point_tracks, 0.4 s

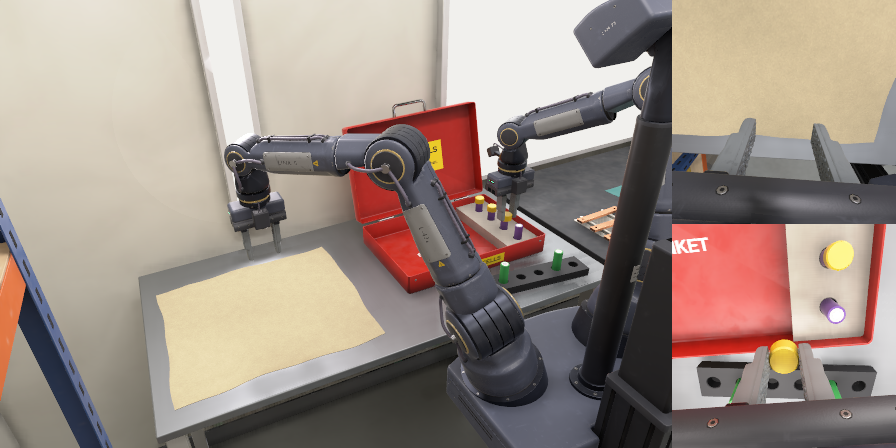R 444 -26 1351, 7 86 50, 92 -24 29, 26. L -156 56 1128, 8 86 50, 93 -25 27, 50. Base. Camera 826, -8 -86 -50
0: (510.2, 170.6, 1.291)
1: (498.4, 215.0, 1.344)
2: (513.1, 210.7, 1.357)
10: (254.2, 200.2, 1.067)
11: (278.5, 244.8, 1.137)
12: (247.1, 253.2, 1.118)
base: (0.000, 0.000, 0.000)

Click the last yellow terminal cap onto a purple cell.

0: (525.3, 163.1, 1.323)
1: (517.3, 205.3, 1.380)
2: (523.5, 203.5, 1.386)
10: (254.4, 200.1, 1.067)
11: (278.7, 244.7, 1.137)
12: (247.2, 253.1, 1.118)
